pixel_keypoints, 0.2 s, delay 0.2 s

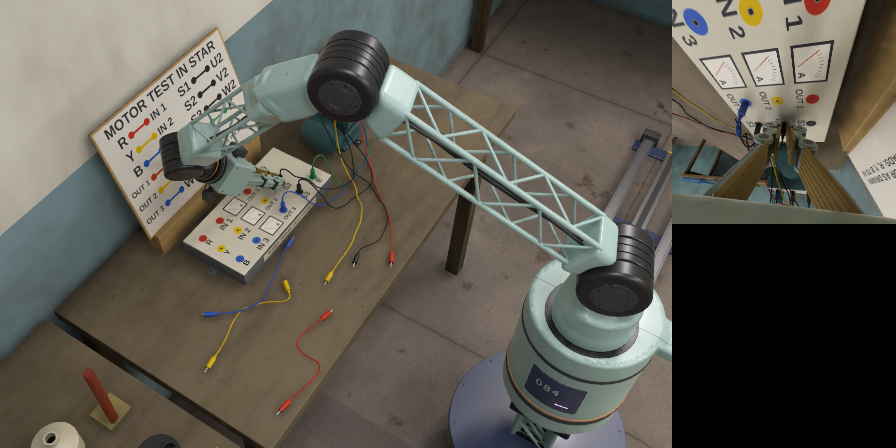R -157 -109 1878, 50 10 86, -67 -59 45, 10. Base. Camera 2281, -1 -62 -78

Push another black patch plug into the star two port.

R409418499439435501435428498 B500500500
